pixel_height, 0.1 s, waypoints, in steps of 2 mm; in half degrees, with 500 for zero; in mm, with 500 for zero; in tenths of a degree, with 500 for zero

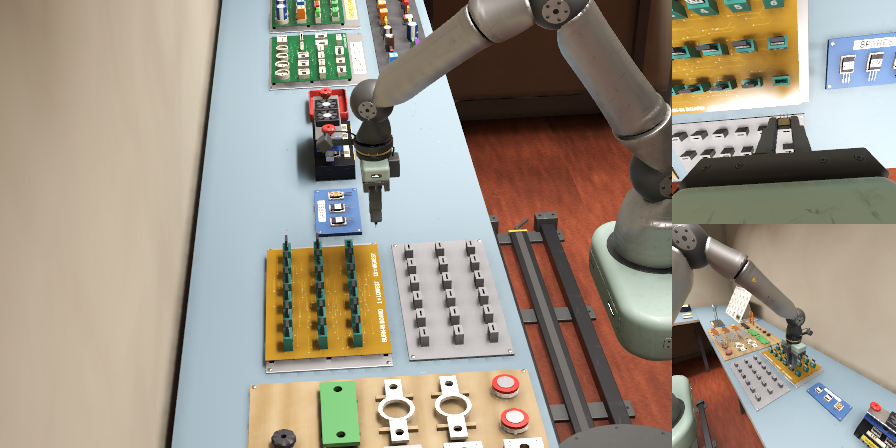R 30 1076 1748, 1 100 0, -4 0 100, 19. Base. Camera 1984, -2 53 85, 100 4 0

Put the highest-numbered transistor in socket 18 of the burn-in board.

R355215451500500501481 B500500500
